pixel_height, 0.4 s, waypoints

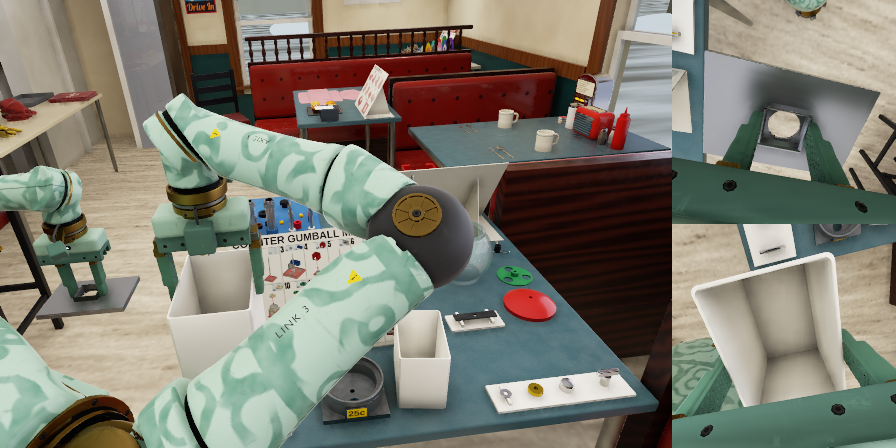R -174 350 499, 1 100 0, 99 -1 12, 100. L -502 500 721, 0 100 0, -100 0 -10, 43. Base. Camera 778, -2 46 89, 100 4 0

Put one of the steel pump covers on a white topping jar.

R216286429500500500490 L087288280500500500490 B529618500
